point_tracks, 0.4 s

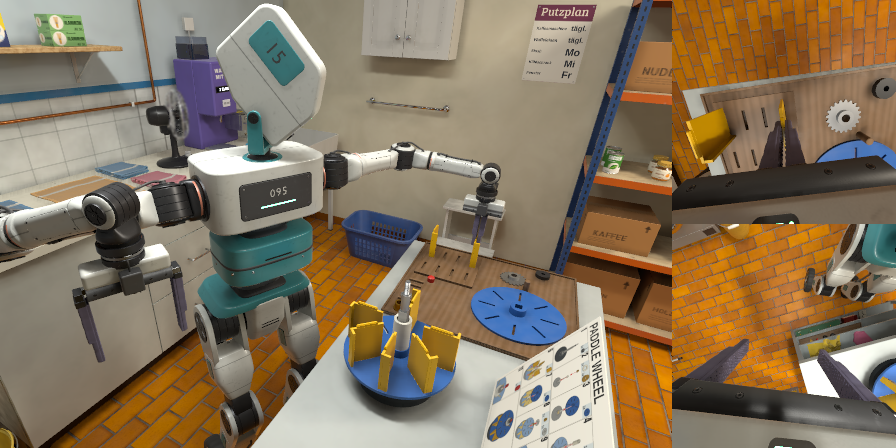R -350 205 717, -3 90 44, 80 -24 54, 128. L 505 64 1425, -3 90 44, 89 23 -40, 5. Base. Camera 768, 3 -90 -44
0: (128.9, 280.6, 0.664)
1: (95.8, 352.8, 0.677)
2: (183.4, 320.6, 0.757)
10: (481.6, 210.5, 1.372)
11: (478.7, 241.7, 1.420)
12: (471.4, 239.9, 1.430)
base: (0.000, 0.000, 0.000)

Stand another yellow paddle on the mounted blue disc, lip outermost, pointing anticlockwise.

10: (481.2, 203.5, 1.350)
11: (477.5, 235.3, 1.399)
12: (471.7, 233.9, 1.407)
